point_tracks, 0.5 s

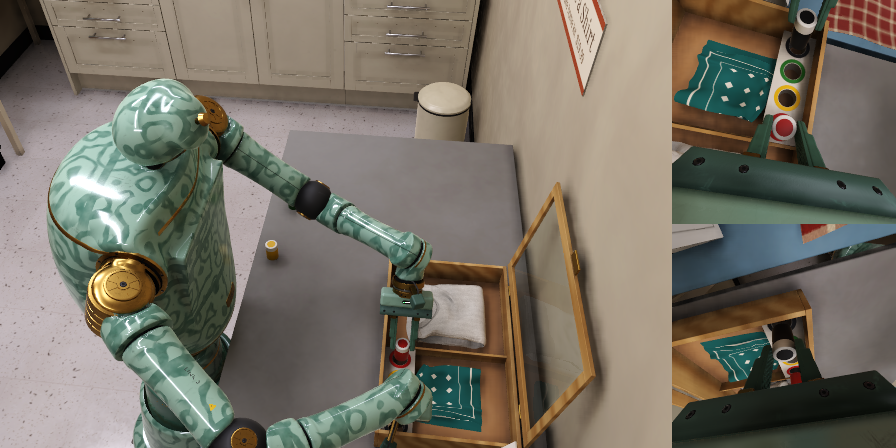R 126 377 1253, 5 40 91, -99 -9 9, 31. L 147 263 1372, -6 97 25, -99 -8 9, 31. Base. Camera 1261, -1 -69 -72
0: (400.6, 402.4, 1.143)
1: (410.4, 412.1, 1.251)
2: (385.2, 409.2, 1.255)
10: (406.3, 291.4, 1.341)
11: (390.1, 341.5, 1.374)
12: (413.3, 343.8, 1.369)
base: (0.000, 0.000, 0.000)

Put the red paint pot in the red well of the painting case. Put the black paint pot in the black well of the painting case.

0: (399.3, 406.9, 1.147)
1: (408.2, 416.1, 1.255)
2: (384.9, 413.5, 1.259)
10: (405.2, 294.0, 1.347)
11: (390.1, 344.0, 1.379)
12: (411.1, 346.0, 1.375)
